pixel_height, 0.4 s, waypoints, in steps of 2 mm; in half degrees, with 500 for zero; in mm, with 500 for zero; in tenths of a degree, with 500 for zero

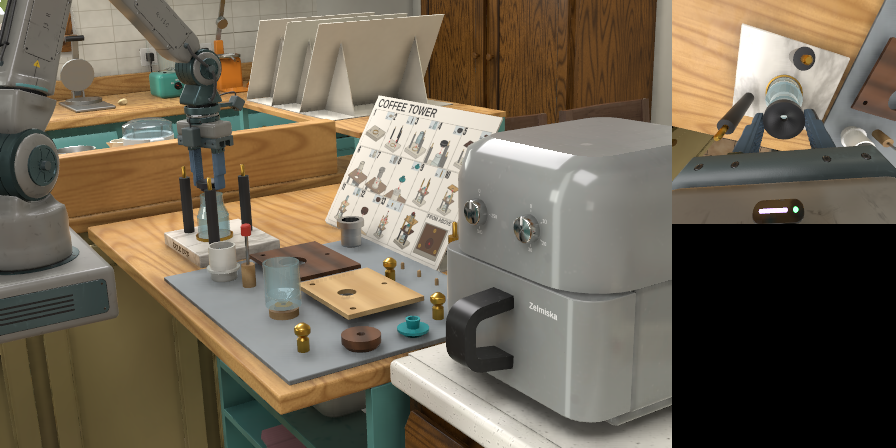R -270 388 1716, 1 100 0, 77 0 -63, 50. Base. Camera 1422, -1 27 96, 100 5 0

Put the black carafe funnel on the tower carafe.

R209182515500500500490 B500500500
